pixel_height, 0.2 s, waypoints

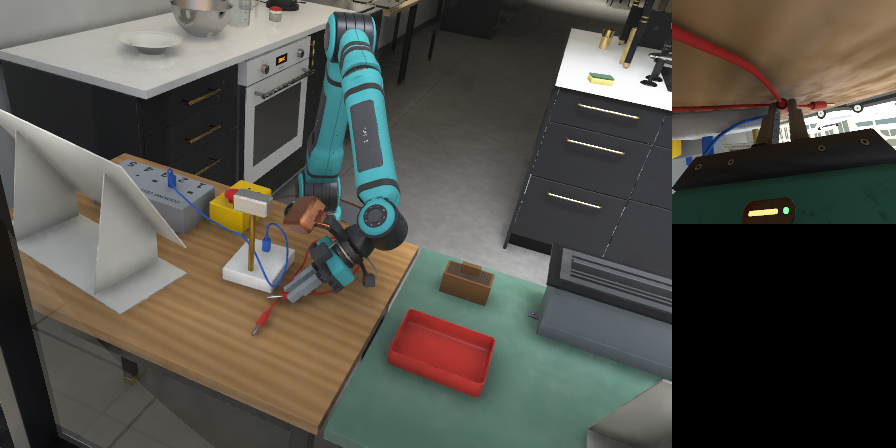R -12 695 854, -73 64 -24, 31 0 -95, 13. Base. Camera 713, 6 52 85, 99 -11 0

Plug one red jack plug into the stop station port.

R292283039500500500487 B500500500
